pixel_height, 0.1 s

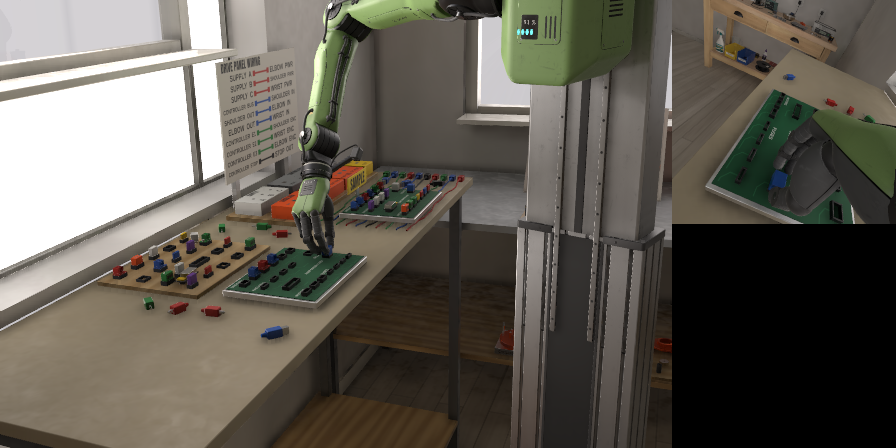R -41 504 1462, 19 98 -8, -43 1 -90, 22, tips 14 26 124, 23 62 125, 6 63 124, -10 43 56. Base. Camera 545, -1 30 95, 100 4 0

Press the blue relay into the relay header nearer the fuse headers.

R322239053499494490512t500495500i500508500m500506501r500499505 B500500500
